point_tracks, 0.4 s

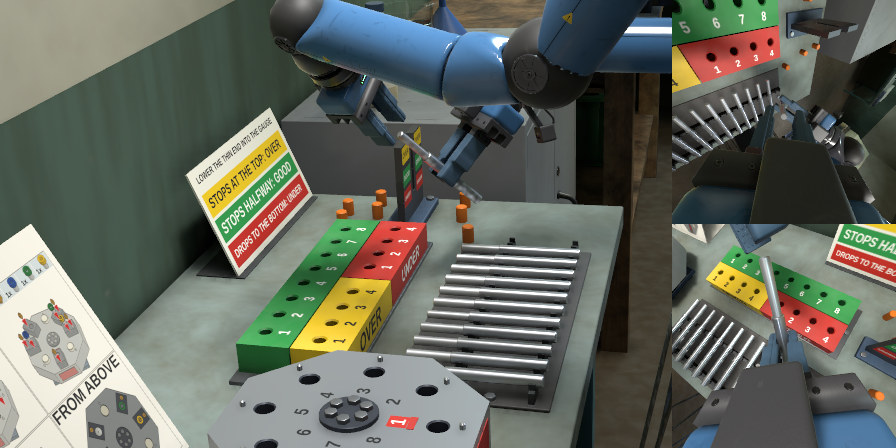R 152 -72 1564, -60 80 3, -39 -33 86, 14. L 70 -132 1504, 51 50 70, 37 -86 35, 28. Base. Camera 681, -8 -92 -37
0: (496.3, 102.6, 1.560)
1: (450.0, 175.1, 1.549)
2: (438.6, 168.1, 1.578)
10: (342.0, 71.8, 1.420)
11: (393.1, 110.2, 1.512)
12: (380.4, 140.1, 1.495)
base: (0.000, 0.000, 0.000)

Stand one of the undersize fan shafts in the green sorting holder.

0: (496.5, 102.3, 1.559)
1: (447.8, 173.3, 1.554)
2: (440.9, 169.1, 1.572)
10: (356.3, 83.0, 1.433)
11: (406.1, 120.4, 1.526)
12: (393.7, 150.3, 1.509)
